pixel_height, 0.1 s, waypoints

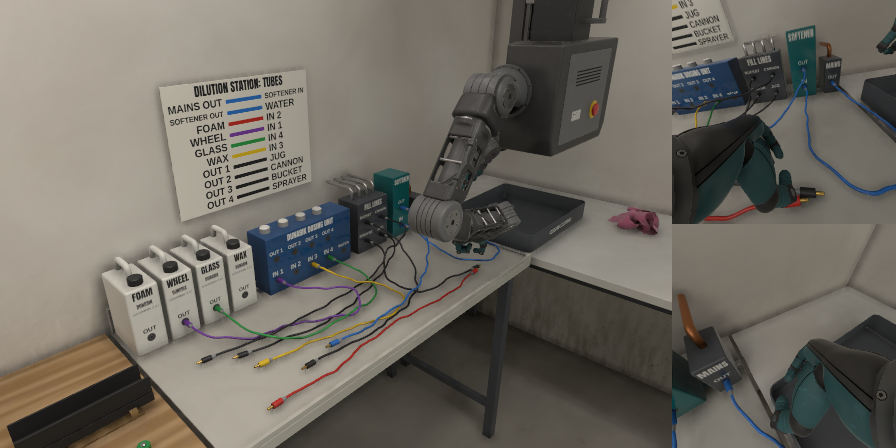R 439 646 1780, -45 87 -20, 16 30 94, 13, tips 17 27 106, 17 67 108, 6 44 74, -10 40 66. L 409 719 1428, 18 92 34, 87 1 -49, 10, tips 17 -29 106, 17 -65 107, 6 -44 74, -10 -40 66. Base. Camera 789, -1 39 92, 100 3 0

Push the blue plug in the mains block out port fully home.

R446199119498526499501t500501500i499499500m500500499r500500500 L471266034500517500501t500500500i500500500m500500500r500500499 B500500500
